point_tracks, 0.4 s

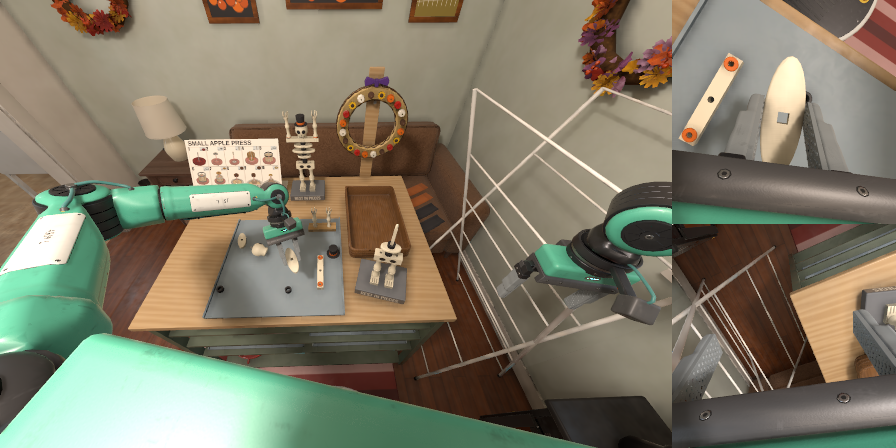R 380 135 422, 0 68 73, -98 -14 13, 110. L -140 109 706, 18 92 36, -92 29 -28, 33. Base. Head 11 47. Camera 746, 0 -68 -73
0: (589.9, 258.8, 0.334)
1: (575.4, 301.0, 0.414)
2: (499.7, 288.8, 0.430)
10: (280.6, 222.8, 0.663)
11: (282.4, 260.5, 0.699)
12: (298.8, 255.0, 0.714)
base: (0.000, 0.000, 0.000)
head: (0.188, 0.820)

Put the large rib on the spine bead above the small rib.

0: (589.9, 258.8, 0.334)
1: (575.3, 300.9, 0.414)
2: (499.7, 288.7, 0.430)
10: (300.7, 212.6, 0.613)
11: (309.1, 252.3, 0.652)
12: (320.6, 245.2, 0.670)
head: (0.187, 0.820)
